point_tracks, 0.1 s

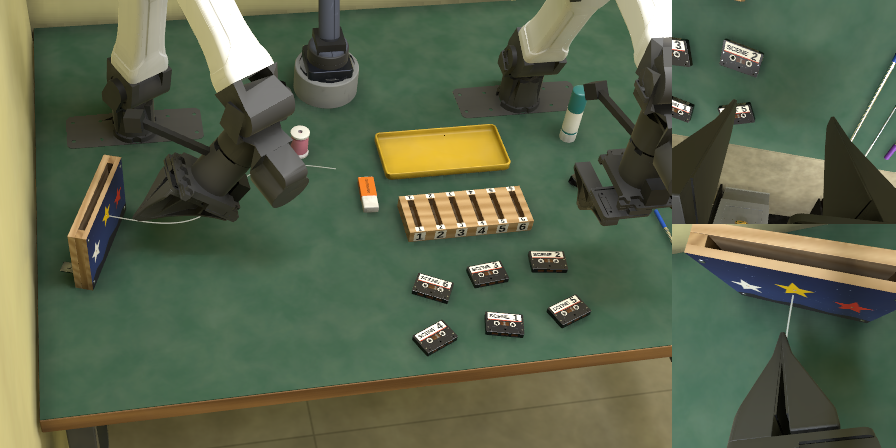R -254 -14 1454, -64 64 42, -26 -70 67, 0. L 357 -34 1465, -9 67 74, 97 -9 20, 75. Camera 1150, 7 -68 -73
0: (193.6, 150.5, 1.404)
1: (140.3, 217.7, 1.448)
2: (138.1, 207.1, 1.461)
10: (634.2, 130.2, 1.376)
11: (641.2, 194.1, 1.474)
12: (573.9, 200.4, 1.455)

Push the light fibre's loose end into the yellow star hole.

0: (192.4, 150.4, 1.404)
1: (139.1, 217.6, 1.447)
2: (136.9, 207.0, 1.461)
10: (634.0, 130.2, 1.376)
11: (641.0, 194.1, 1.474)
12: (573.8, 200.4, 1.455)
